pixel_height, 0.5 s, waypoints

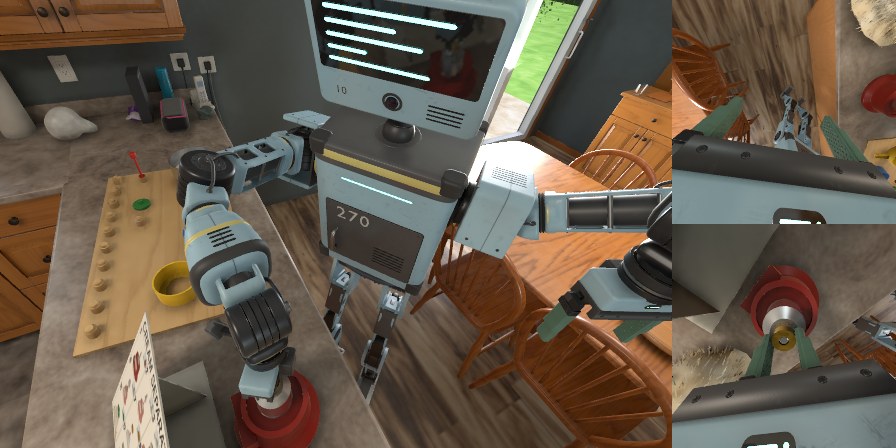R -79 598 212, 0 100 -1, 11 1 99, 31. L 392 409 223, 0 100 0, -100 0 -1, 110. Base. Camera 797, 4 69 72, 100 -6 0

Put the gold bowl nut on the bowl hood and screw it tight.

R270381199500578500496 L585331388500500500500 B500500500
